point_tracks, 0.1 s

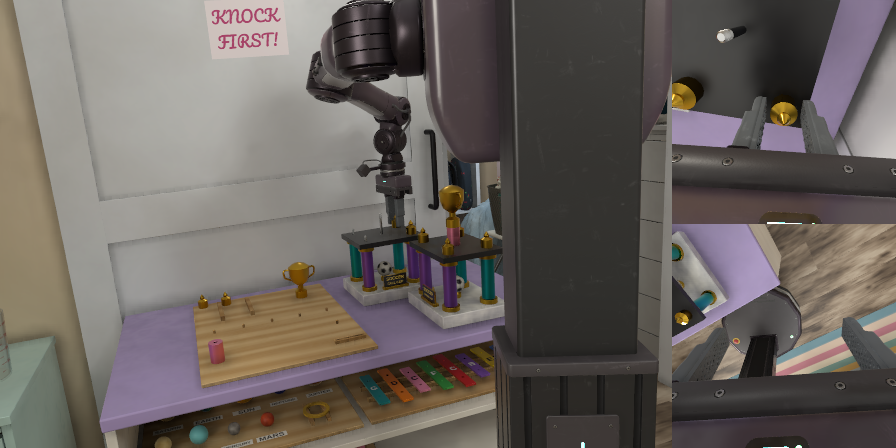R 504 -151 1087, 9 97 20, 99 -7 -14, 110. L 157 -9 1380, 9 97 21, -39 -15 91, 33. Base. Camera 459, -9 -97 -21
0: (579.9, 90.2, 1.063)
1: (546.9, 152.6, 1.096)
2: (613.3, 147.2, 1.078)
10: (391.6, 174.1, 1.356)
11: (390.0, 218.2, 1.404)
12: (400.0, 221.2, 1.357)
base: (0.000, 0.000, 0.000)

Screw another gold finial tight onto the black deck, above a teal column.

0: (580.0, 90.3, 1.063)
1: (547.0, 152.7, 1.096)
2: (613.4, 147.4, 1.078)
10: (391.8, 174.0, 1.356)
11: (386.7, 219.0, 1.397)
12: (403.7, 220.2, 1.364)
